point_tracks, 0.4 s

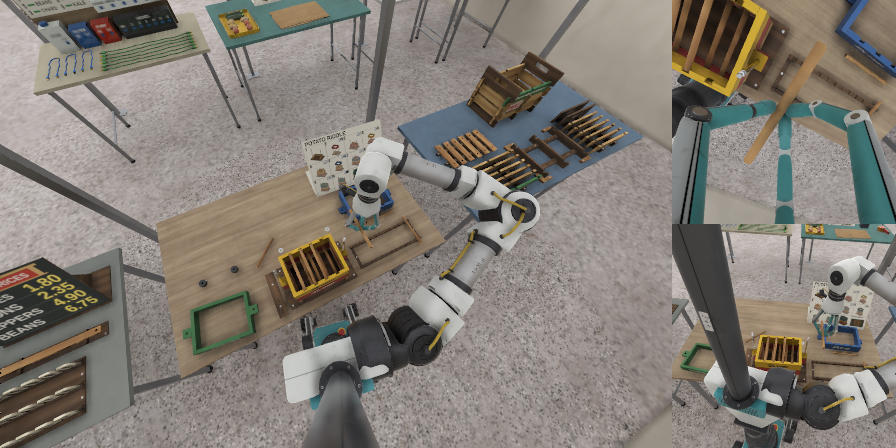R 92 10 798, 1 44 90, 90 -41 18, 8, tips 0 -16 200, 7 5 199, -5 4 199. Base. Camera 1053, 0 -44 -90
0: (364.2, 209.1, 0.690)
1: (357.3, 227.3, 0.795)
2: (364.2, 224.1, 0.800)
3: (0.000, -0.016, 0.200)
4: (0.007, 0.005, 0.199)
5: (-0.005, 0.004, 0.199)
base: (0.000, 0.000, 0.000)

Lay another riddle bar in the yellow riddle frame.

0: (334.6, 226.0, 0.703)
1: (332.3, 241.3, 0.809)
2: (337.3, 239.0, 0.813)
3: (0.000, -0.011, 0.198)
4: (0.005, 0.002, 0.198)
5: (-0.003, 0.000, 0.198)
